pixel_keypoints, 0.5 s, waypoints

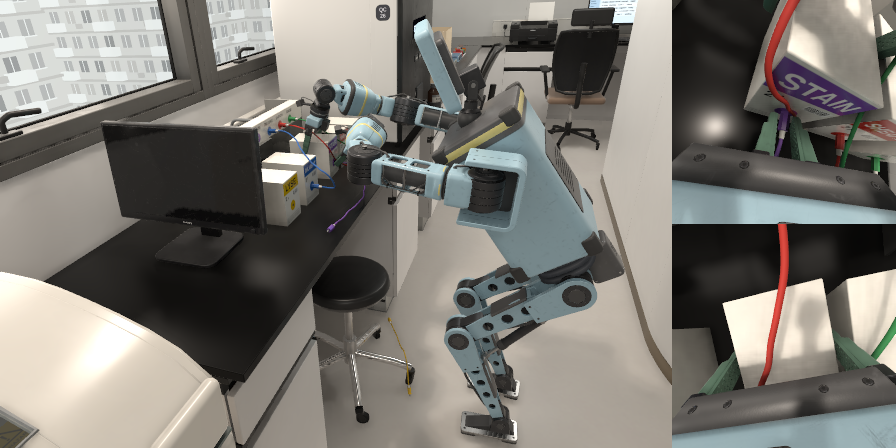R -93 -292 1780, -25 81 53, 30 -45 84, 109. L 10 -234 1773, -51 45 73, 28 -72 63, 19. Base. Camera 1504, -6 -89 -45

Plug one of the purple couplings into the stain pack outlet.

R482330498467385495481367500 L521373495505394497502407493 B500500500
